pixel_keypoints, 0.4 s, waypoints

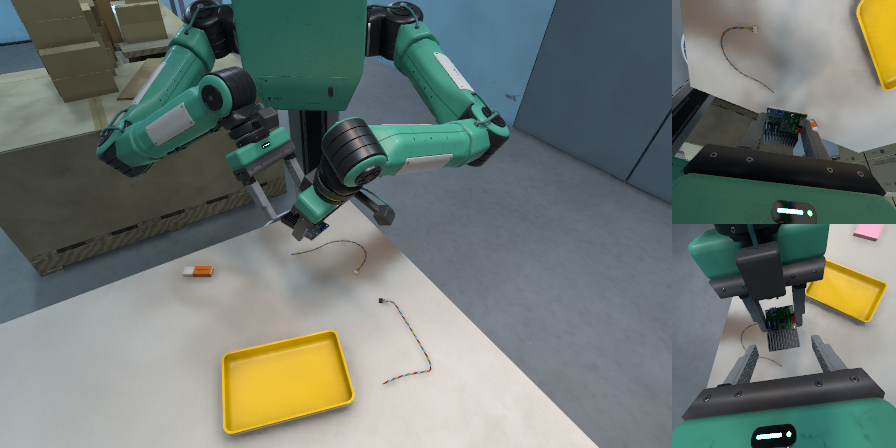R -89 -42 675, 43 85 31, -62 53 -58, 79. L -48 1 673, -35 48 81, -62 53 -58, 50. Camera 617, 0 -74 -67

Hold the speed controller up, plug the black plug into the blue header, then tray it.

R426394515475462512439502513 L495445500462512504483487496
